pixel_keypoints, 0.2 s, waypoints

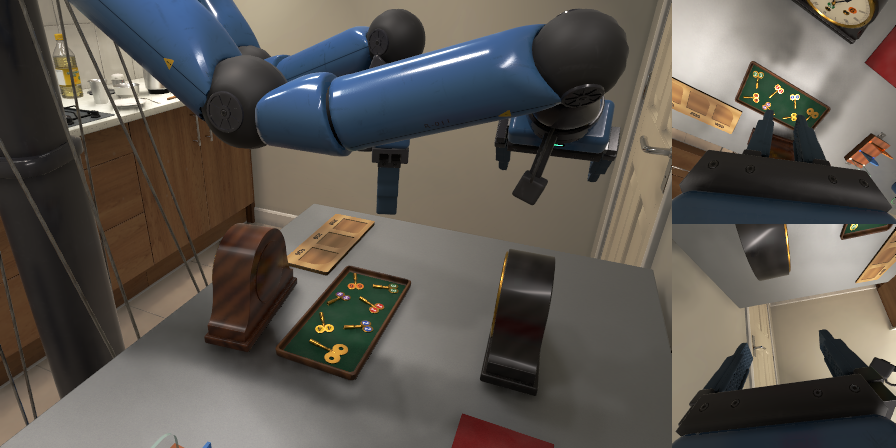R 267 -77 610, 30 27 92, -92 -18 35, 94. L 75 -35 723, -1 90 43, -9 43 -90, 30. Base. Camera 493, 0 -90 -44

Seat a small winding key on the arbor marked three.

R721350506 L554352505 B500500500
